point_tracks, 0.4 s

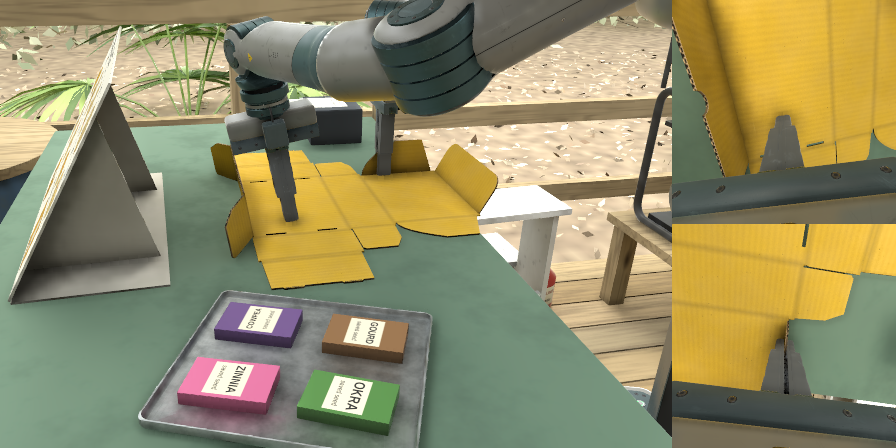R 86 -105 1218, -1 90 43, -23 -42 88, 2. L -72 -19 1032, 16 88 45, 96 -24 13, 0. Base. Camera 434, 1 -91 -42
0: (384.8, 102.6, 1.167)
1: (383.5, 168.5, 1.209)
2: (380.0, 164.4, 1.228)
10: (273.8, 139.0, 0.977)
11: (295.2, 209.2, 1.033)
12: (282.8, 212.3, 1.030)
base: (0.000, 0.000, 0.000)

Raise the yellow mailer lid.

0: (389.2, 93.1, 1.161)
1: (380.2, 159.6, 1.199)
2: (377.1, 156.1, 1.217)
10: (274.8, 145.9, 0.983)
11: (296.1, 215.4, 1.039)
12: (283.7, 218.4, 1.036)
